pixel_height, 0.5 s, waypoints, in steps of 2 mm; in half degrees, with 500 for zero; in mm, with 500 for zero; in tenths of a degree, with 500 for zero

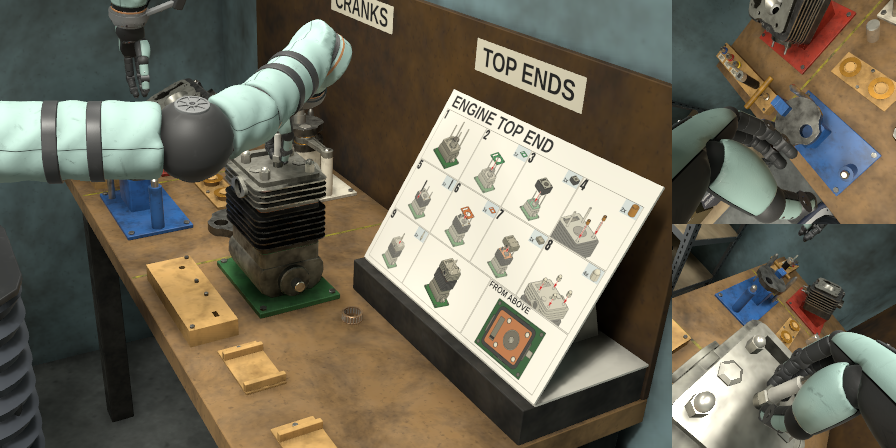R -76 467 1196, 0 100 -1, -48 1 88, 12, tips 12 27 104, 20 52 105, 5 52 105. L -328 431 1405, 19 91 -38, 42 -42 -80, 32, tips 13 -16 105, 20 -61 105, 5 -62 105. Base. Camera 1477, 1 44 90, 100 -2 0

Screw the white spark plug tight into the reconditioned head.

R279154505500626498488t501511496i499493498m500495498 L141087523501500500501t500500500i500500500m500500500 B500500500
